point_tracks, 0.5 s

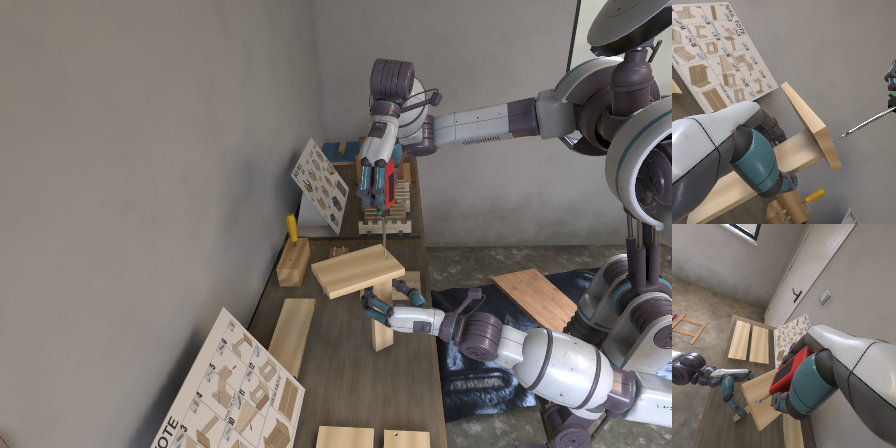R 104 -61 951, 11 86 49, -51 47 -72, 35, tips 22 29 153, 30 85 155, 6 85 154. L 112 157 1063, -47 -47 75, 88 -27 38, 48, tips 22 -23 153, 30 -92 154, 6 -92 155. Base. Camera 1704, -9 -87 -49
0: (379.5, 142.9, 0.892)
1: (388.1, 189.9, 0.971)
2: (377.1, 200.7, 0.931)
3: (0.022, 0.029, 0.153)
4: (0.030, 0.085, 0.155)
5: (0.006, 0.085, 0.154)
10: (410.0, 318.0, 0.973)
11: (392.5, 282.5, 1.076)
12: (369.0, 291.6, 1.050)
13: (0.022, -0.023, 0.153)
14: (0.030, -0.092, 0.154)
15: (0.006, -0.092, 0.155)
base: (0.000, 0.000, 0.000)

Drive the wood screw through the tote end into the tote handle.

0: (379.3, 143.5, 0.894)
1: (386.4, 191.6, 0.968)
2: (378.4, 199.6, 0.939)
3: (0.026, 0.067, 0.140)
4: (0.029, 0.058, 0.146)
5: (0.006, 0.070, 0.148)
10: (410.2, 318.1, 0.974)
11: (390.2, 283.5, 1.074)
12: (371.7, 290.7, 1.053)
13: (0.025, -0.063, 0.141)
14: (0.030, -0.064, 0.147)
15: (0.006, -0.077, 0.150)
